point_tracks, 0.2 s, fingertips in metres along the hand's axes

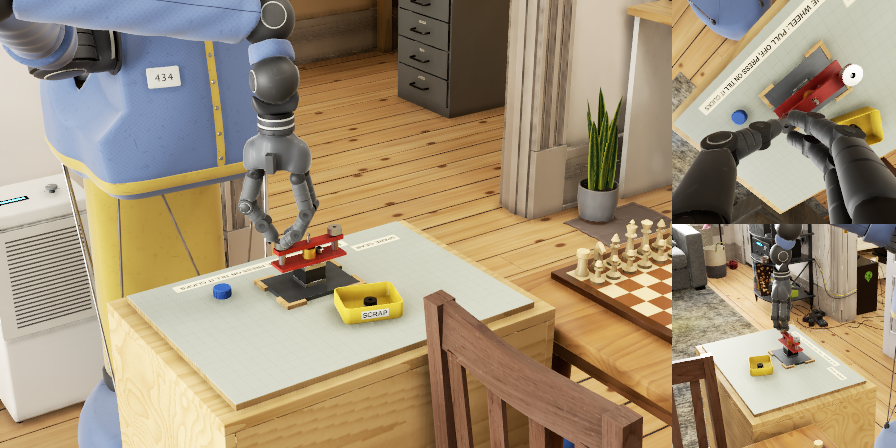R -94 14 1860, 1 92 40, 98 7 -19, 5, tips 0 -14 175, 15 14 177, -15 15 177. Camera 894, -1 -91 -41
0: (276.4, 163.7, 1.812)
1: (271.2, 230.9, 1.863)
2: (286.0, 231.9, 1.858)
3 thumb: (0.000, -0.014, 0.175)
4 index: (0.015, 0.014, 0.177)
5 middle: (-0.015, 0.015, 0.177)

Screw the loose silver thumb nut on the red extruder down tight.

0: (276.9, 164.8, 1.814)
1: (273.0, 230.6, 1.869)
2: (285.0, 234.0, 1.856)
3 thumb: (0.000, -0.015, 0.175)
5 middle: (-0.015, 0.014, 0.177)
